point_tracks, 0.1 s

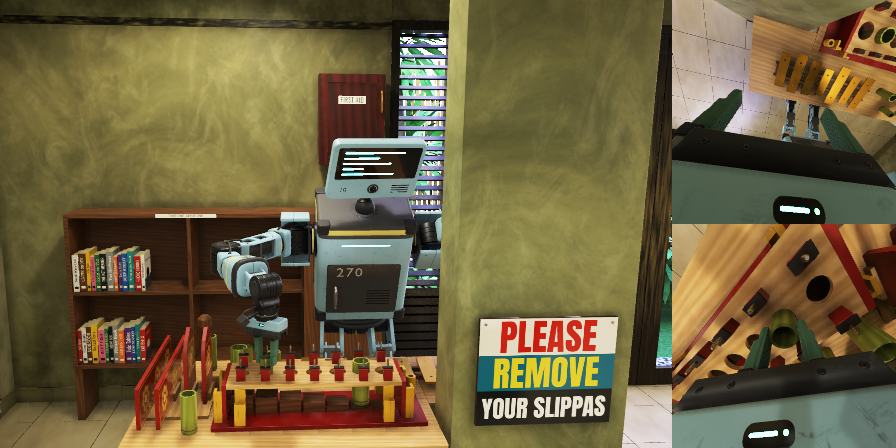R -192 375 1618, -1 99 17, -90 -8 43, 36. L 389 15 1771, -1 99 17, -100 0 -7, 110. Base. Camera 1538, 1 -99 -17
0: (265.1, 316.7, 1.598)
1: (274.1, 360.1, 1.606)
2: (257.1, 356.4, 1.630)
10: (465.2, 188.4, 1.751)
11: (442.3, 227.9, 1.766)
12: (484.3, 227.7, 1.776)
base: (0.000, 0.000, 0.000)

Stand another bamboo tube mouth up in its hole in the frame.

0: (265.1, 322.2, 1.601)
1: (276.5, 366.1, 1.605)
2: (254.9, 361.3, 1.636)
10: (465.2, 188.3, 1.751)
11: (442.3, 227.9, 1.766)
12: (484.4, 227.7, 1.776)
